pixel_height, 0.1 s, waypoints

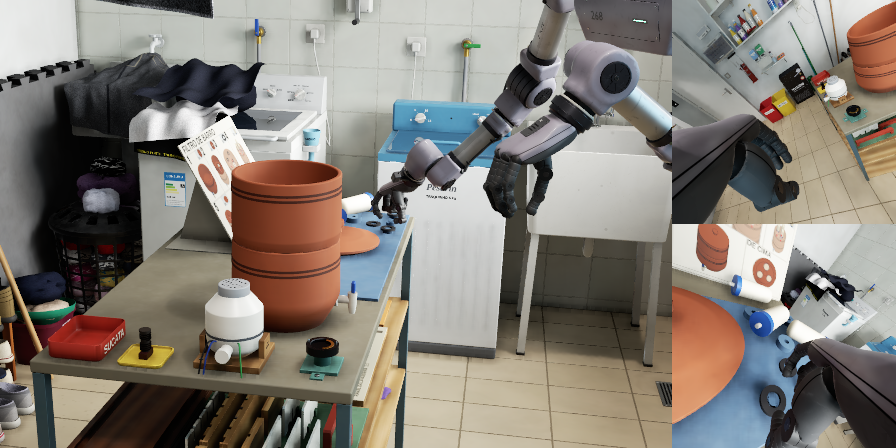R 154 718 2378, -4 100 -2, -56 -1 83, 28, tips 15 17 108, 24 76 110, 5 43 74, -11 40 66, -27 38 60. L 271 368 1310, 0 100 0, 100 0 6, 24, tips 15 -27 125, 22 -67 126, 5 -67 125, -13 -66 121, -32 -68 109. Base. Camera 754, 1 29 96, 100 -2 0

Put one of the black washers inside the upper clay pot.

R388229013500500500484t500512500i499490500m500500500r500500500l500500500 L517205386500500500500i500499500m500499500r500500500l500499500 B500500500
